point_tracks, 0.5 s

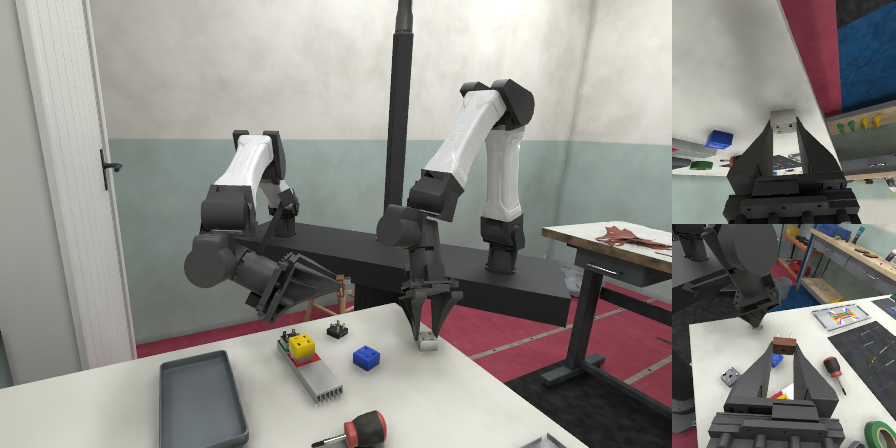R -2 91 583, 90 44 -2, -7 11 -99, 28. L 160 198 665, 4 97 -26, 100 -2 9, 31. Camera 379, 2 -97 -26
0: (265.5, 247.1, 0.585)
1: (334.6, 276.7, 0.607)
2: (332.3, 284.7, 0.559)
10: (417.5, 266.4, 0.695)
11: (437.9, 332.1, 0.667)
12: (410.0, 333.4, 0.662)

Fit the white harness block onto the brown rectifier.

0: (273.9, 244.0, 0.595)
1: (339.9, 280.2, 0.595)
2: (337.3, 281.0, 0.557)
10: (426.6, 248.5, 0.674)
11: (437.2, 316.9, 0.649)
12: (414.4, 315.3, 0.644)
